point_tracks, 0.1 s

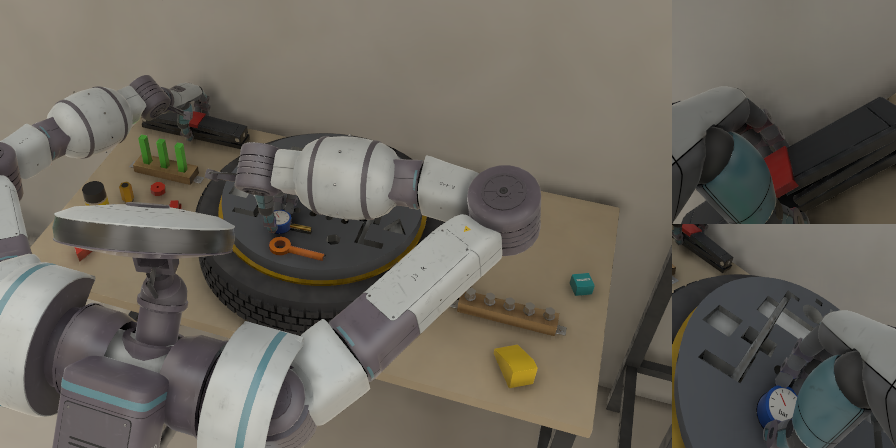R -123 -20 1695, 1 72 70, 29 -67 69, 40, tips 22 27 153, 30 87 155, 5 87 155. L -378 -273 2173, 8 54 84, -32 81 -49, 68, tips 21 -14 153, 30 -102 155, 6 -102 155. Base. Camera 1359, 0 -72 -70
0: (272.9, 169.6, 1.612)
1: (271.4, 222.8, 1.675)
2: (281.0, 204.0, 1.716)
3: (0.022, 0.027, 0.153)
4: (0.030, 0.087, 0.155)
5: (0.005, 0.087, 0.155)
10: (184.2, 91.6, 2.072)
11: (187.9, 134.0, 2.151)
12: (201.1, 109.5, 2.194)
13: (0.021, -0.014, 0.153)
14: (0.030, -0.102, 0.155)
15: (0.006, -0.102, 0.155)
base: (0.000, 0.000, 0.000)

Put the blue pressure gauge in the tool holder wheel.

0: (273.1, 171.1, 1.614)
1: (272.8, 221.8, 1.683)
2: (280.0, 207.7, 1.713)
3: (0.025, 0.058, 0.145)
4: (0.029, 0.067, 0.149)
5: (0.006, 0.076, 0.151)
10: (184.2, 91.6, 2.072)
11: (187.8, 134.1, 2.151)
12: (201.1, 109.4, 2.194)
13: (0.021, -0.013, 0.153)
